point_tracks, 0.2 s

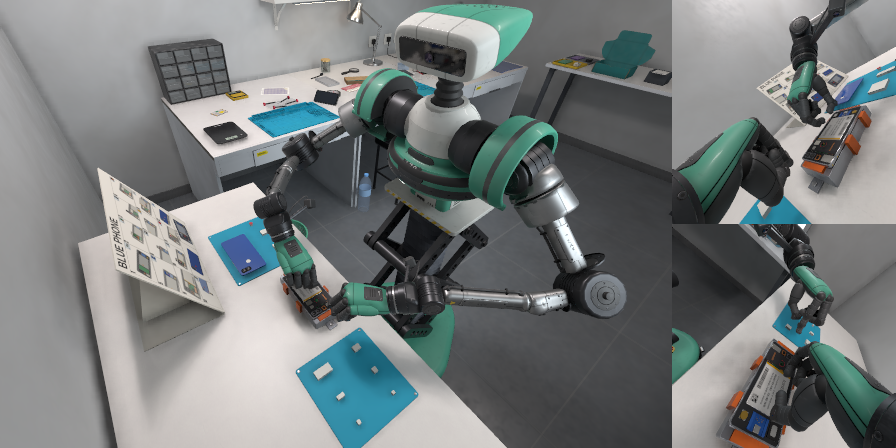R -83 154 847, 1 79 62, 60 49 -63, 11, tips 17 27 106, 18 64 108, 6 43 74, -10 40 66, -21 39 60. L -1 203 759, -59 59 56, 81 48 34, 0, tips 21 -44 80, 18 -45 123, 6 -44 74, -10 -40 66, -23 -39 60. Base. Camera 1527, 2 -76 -66
0: (299.8, 247.8, 0.773)
1: (300.1, 278.0, 0.857)
2: (306.5, 285.3, 0.837)
3: (0.017, 0.027, 0.106)
4: (0.018, 0.064, 0.108)
5: (0.006, 0.043, 0.074)
6: (-0.010, 0.040, 0.066)
7: (-0.021, 0.039, 0.060)
10: (367.6, 284.9, 0.692)
11: (338.2, 311.2, 0.762)
12: (331.3, 308.0, 0.755)
13: (0.021, -0.044, 0.080)
14: (0.018, -0.045, 0.123)
15: (0.006, -0.044, 0.074)
16: (-0.010, -0.040, 0.066)
17: (-0.023, -0.039, 0.060)
base: (0.000, 0.000, 0.000)

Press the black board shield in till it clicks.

0: (288.3, 234.7, 0.805)
1: (290.2, 265.3, 0.888)
2: (295.5, 271.3, 0.870)
3: (0.017, 0.031, 0.106)
4: (0.018, 0.063, 0.108)
10: (354.0, 274.4, 0.719)
11: (326.8, 300.8, 0.789)
12: (320.1, 297.6, 0.782)
14: (0.018, -0.046, 0.123)
16: (-0.010, -0.040, 0.067)
